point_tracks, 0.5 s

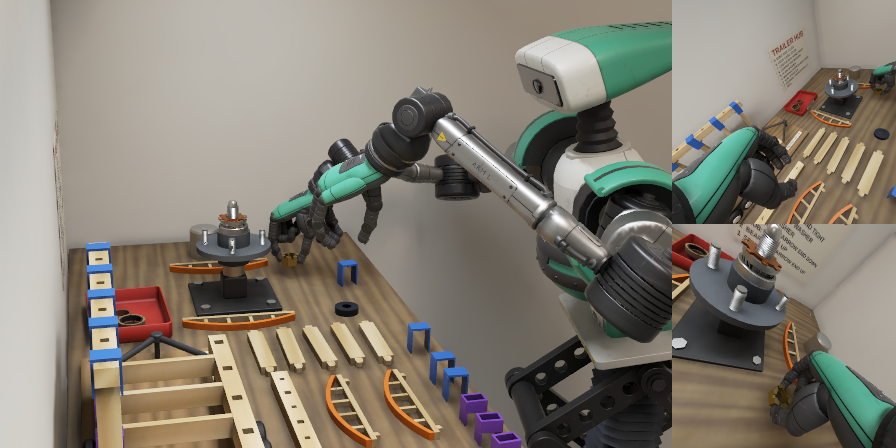R -89 62 1878, -3 95 31, -98 -9 18, 14, tips 15 26 124, 15 65 125, 6 44 69, -9 40 61, -20 39 55. L 19 12 1345, 5 84 54, 97 9 -24, 22, tips 15 -28 125, 21 -65 126, 4 -65 125, -13 -66 122, -27 -68 109. Base. Camera 1541, 2 -95 -31
0: (289.6, 195.0, 1.841)
1: (297.3, 255.9, 1.875)
2: (280.2, 254.3, 1.881)
3: (0.015, 0.026, 0.124)
4: (0.015, 0.065, 0.125)
5: (0.006, 0.044, 0.069)
6: (-0.009, 0.040, 0.061)
7: (-0.020, 0.039, 0.055)
10: (344.9, 154.7, 1.280)
11: (363.7, 233.2, 1.340)
12: (333.9, 230.2, 1.349)
13: (0.015, -0.028, 0.125)
14: (0.021, -0.065, 0.126)
15: (0.004, -0.065, 0.125)
16: (-0.013, -0.066, 0.122)
17: (-0.027, -0.068, 0.109)
base: (0.000, 0.000, 0.000)

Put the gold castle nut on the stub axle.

0: (279.2, 144.4, 1.786)
1: (284.1, 207.4, 1.824)
2: (273.3, 207.2, 1.823)
3: (0.016, 0.044, 0.119)
4: (0.017, 0.050, 0.120)
5: (0.006, 0.044, 0.065)
6: (-0.009, 0.041, 0.058)
7: (-0.021, 0.040, 0.052)
10: (345.0, 154.7, 1.280)
11: (363.9, 233.2, 1.340)
12: (333.8, 230.2, 1.350)
13: (0.015, -0.028, 0.124)
14: (0.021, -0.066, 0.126)
15: (0.004, -0.066, 0.125)
